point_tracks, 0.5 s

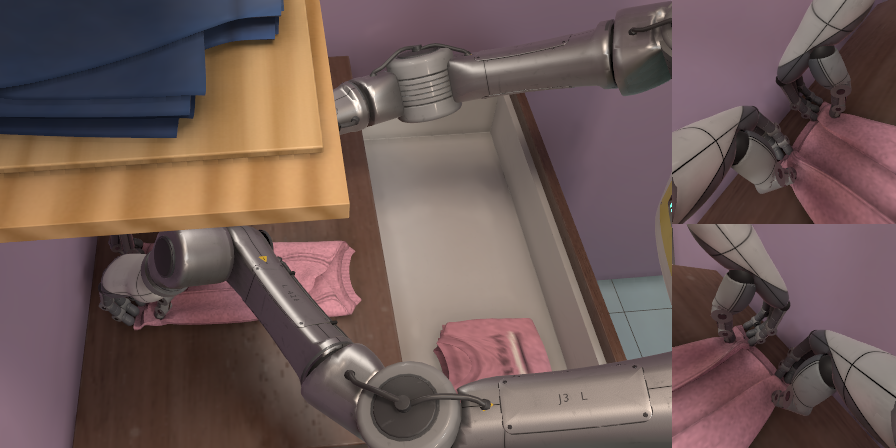R -283 43 1189, -1 66 75, -90 31 -29, 18, tips 16 33 134, 25 66 136, 6 68 135, -11 65 131. L -275 121 1125, -2 61 79, 95 26 -18, 19, tips 15 -32 134, 25 -66 135, 7 -68 135, -11 -65 132. Base. Camera 1150, 1 -63 -77
0: (136.8, 197.2, 1.099)
1: (162.8, 246.8, 1.194)
2: (138.8, 254.8, 1.183)
3: (0.016, 0.033, 0.134)
4: (0.025, 0.066, 0.136)
5: (0.006, 0.068, 0.135)
6: (-0.011, 0.065, 0.131)
10: (129.9, 258.8, 1.030)
11: (158.1, 309.9, 1.122)
12: (133.8, 302.2, 1.129)
13: (0.015, -0.032, 0.134)
14: (0.025, -0.066, 0.135)
15: (0.007, -0.068, 0.135)
16: (-0.011, -0.065, 0.132)
base: (0.000, 0.000, 0.000)

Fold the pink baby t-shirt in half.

0: (141.6, 199.3, 1.103)
1: (162.0, 250.5, 1.196)
2: (149.4, 254.7, 1.190)
3: (0.017, 0.041, 0.134)
4: (0.025, 0.055, 0.136)
5: (0.006, 0.061, 0.136)
6: (-0.011, 0.055, 0.132)
10: (134.7, 259.9, 1.034)
11: (159.0, 309.5, 1.127)
12: (142.6, 304.4, 1.132)
13: (0.017, -0.037, 0.134)
14: (0.025, -0.059, 0.135)
15: (0.007, -0.060, 0.135)
16: (-0.011, -0.054, 0.131)
